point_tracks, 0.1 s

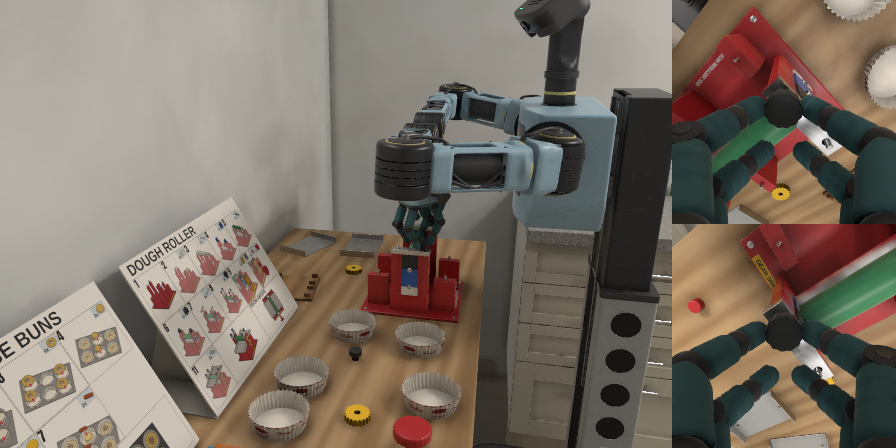R 224 -21 1407, 2 95 32, -73 23 -64, 20, tips 18 -18 131, 19 19 131, -19 13 130, -19 -12 129. L 181 32 1252, 2 95 31, -86 18 -48, 21, tips 19 18 131, 19 -19 131, -19 -15 130, -19 15 130. Base. Camera 612, -2 -95 -32
0: (426.9, 167.1, 1.369)
1: (430.4, 212.7, 1.420)
2: (420.2, 216.3, 1.394)
3: (0.018, -0.018, 0.131)
4: (0.019, 0.019, 0.131)
5: (-0.019, 0.013, 0.130)
6: (-0.019, -0.012, 0.129)
10: (418.3, 184.9, 1.215)
11: (409.8, 239.4, 1.242)
12: (424.4, 235.9, 1.262)
13: (0.019, 0.018, 0.131)
14: (0.019, -0.019, 0.131)
15: (-0.019, -0.015, 0.130)
16: (-0.019, 0.015, 0.130)
base: (0.000, 0.000, 0.000)

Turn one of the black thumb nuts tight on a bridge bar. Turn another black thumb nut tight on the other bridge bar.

0: (431.5, 166.4, 1.373)
1: (435.0, 213.5, 1.411)
2: (424.9, 213.8, 1.410)
3: (0.018, -0.014, 0.130)
4: (0.019, 0.012, 0.129)
5: (-0.019, 0.014, 0.130)
6: (-0.019, -0.012, 0.130)
10: (424.6, 184.1, 1.217)
11: (417.0, 236.7, 1.256)
12: (429.0, 237.1, 1.252)
13: (0.019, 0.015, 0.130)
14: (0.019, -0.015, 0.130)
15: (-0.019, -0.016, 0.131)
